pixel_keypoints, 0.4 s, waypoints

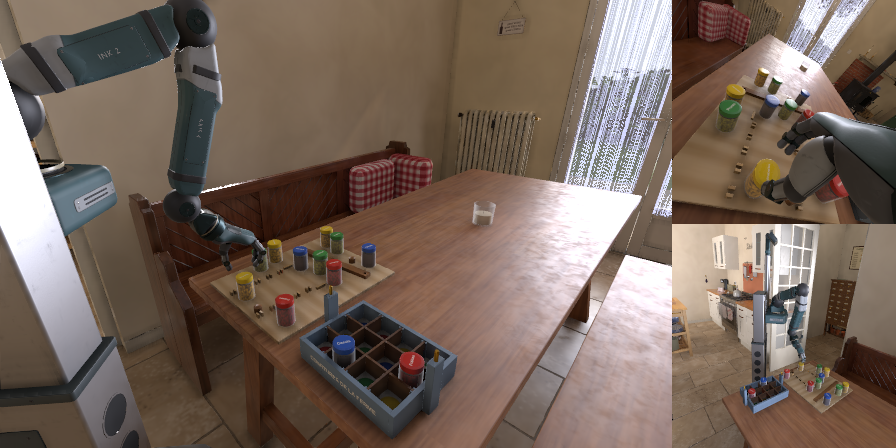R -250 105 907, -6 84 54, 91 -18 38, 51, tips 15 14 124, 24 80 126, 6 80 125. Base. Camera 1303, -2 -92 -39

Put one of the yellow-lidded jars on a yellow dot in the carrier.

R404523519395580520419573516t500499500i500500500m500500500 B500500500
